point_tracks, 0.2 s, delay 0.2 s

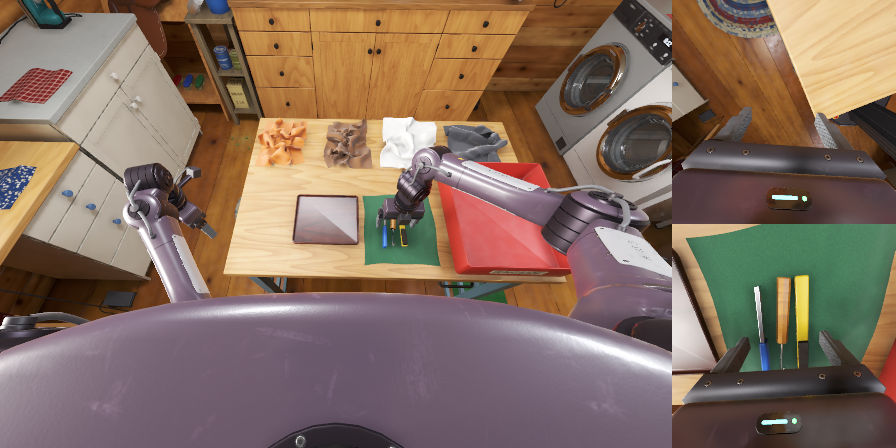R 195 0 790, 0 45 89, 100 0 0, 101. L -394 4 695, 0 46 89, 84 48 -25, 92. Base. Head 0 63. Camera 736, 0 -45 -89
0: (403.9, 203.8, 0.683)
1: (376.0, 222.8, 0.790)
2: (412.8, 222.9, 0.790)
10: (173.6, 202.2, 0.588)
11: (212.5, 233.8, 0.681)
12: (185.1, 215.3, 0.709)
base: (0.000, 0.000, 0.000)
head: (-0.001, 1.100)

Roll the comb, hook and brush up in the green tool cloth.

0: (403.5, 208.1, 0.693)
1: (376.9, 226.3, 0.800)
2: (411.4, 226.4, 0.800)
10: (173.5, 202.2, 0.588)
11: (212.4, 233.8, 0.681)
12: (185.1, 215.3, 0.709)
head: (0.000, 1.099)
